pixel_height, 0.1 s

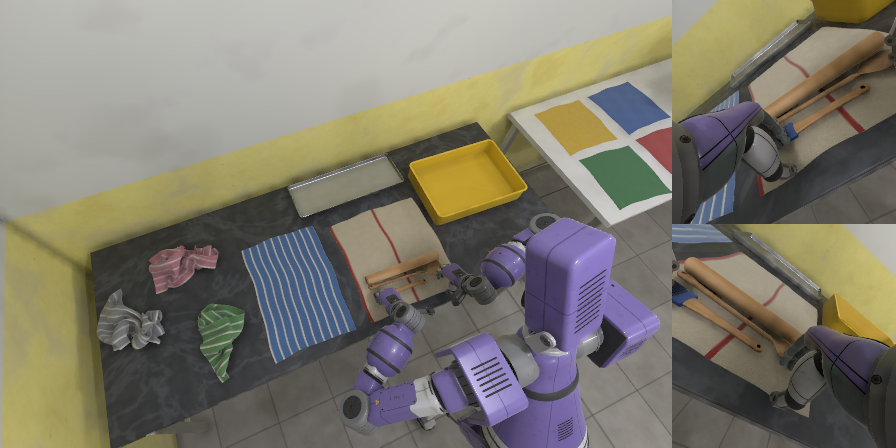R 398 1275 462, 0 100 0, -35 0 94, 43, tips 15 17 124, 21 76 125, 4 76 125, -12 76 122. L 193 1274 379, 1 100 -2, 38 -2 -92, 30, tips 15 -24 125, 21 -69 125, 4 -70 125, -12 -69 122. Base. Camera 1308, 0 87 49, 100 0 0

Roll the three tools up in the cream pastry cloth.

R443283026502500500492t500504500i500497500m500496500r500496500 L389305026503500502499t500500500i500500500m500500500 B500500500
